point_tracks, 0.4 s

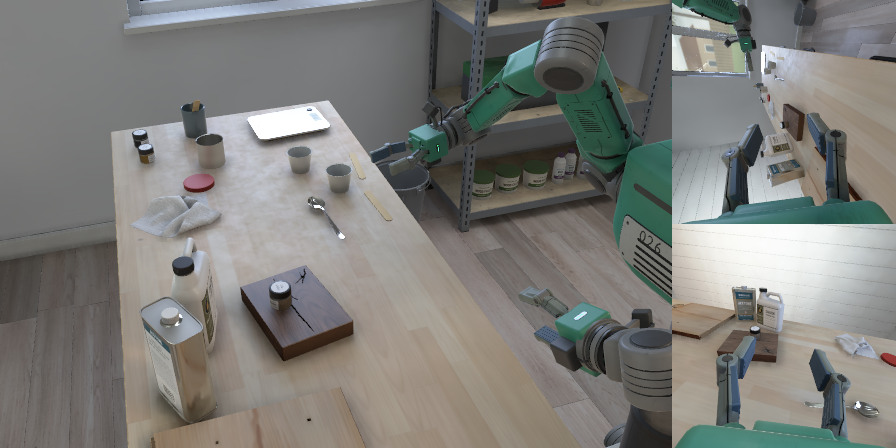R 100 -127 1436, -87 40 -29, -45 -38 81, 67. L 286 130 993, -35 -16 92, 42 85 31, 56. Camera 902, -3 -84 -55
0: (431.8, 140.0, 1.471)
1: (394.3, 168.0, 1.401)
2: (373.2, 154.9, 1.471)
10: (594.7, 340.7, 0.883)
11: (544.8, 335.4, 1.005)
12: (527.2, 291.9, 0.982)

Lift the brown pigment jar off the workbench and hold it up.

0: (422.9, 147.7, 1.458)
1: (386.3, 178.5, 1.388)
2: (364.3, 164.3, 1.456)
10: (585.2, 328.3, 0.889)
11: (532.6, 335.9, 1.006)
12: (524.6, 285.2, 0.996)
